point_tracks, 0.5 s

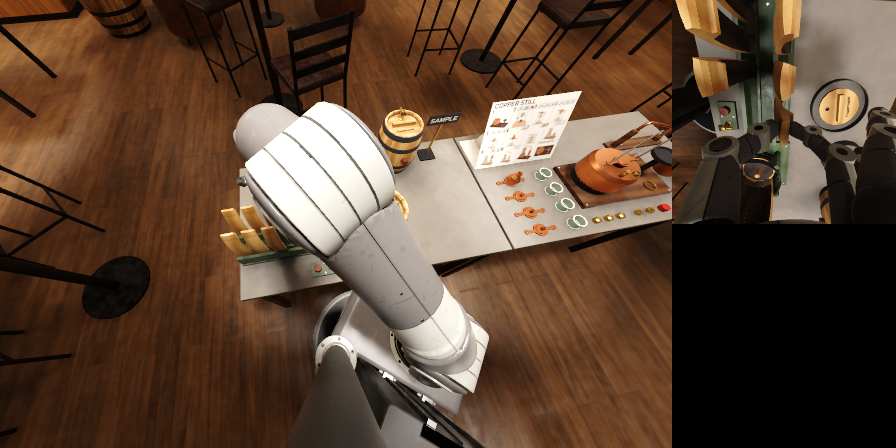R -179 -80 769, 0 42 91, -18 -89 41, 9, tips 0 -18 175, 30 113 167, 0 15 177, -30 112 167. Base. Camera 917, 0 -42 -91
0: (274.2, 178.8, 0.660)
1: (283.3, 203.2, 0.763)
2: (282.6, 196.0, 0.775)
3: (0.000, -0.018, 0.175)
4: (0.030, 0.113, 0.167)
5: (0.000, 0.015, 0.177)
6: (-0.030, 0.112, 0.167)
base: (0.000, 0.000, 0.000)

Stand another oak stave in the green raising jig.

0: (272.4, 162.6, 0.597)
1: (282.6, 190.4, 0.702)
2: (281.6, 185.2, 0.710)
3: (0.000, -0.005, 0.169)
4: (0.030, 0.104, 0.172)
5: (0.000, -0.006, 0.168)
6: (-0.030, 0.101, 0.174)
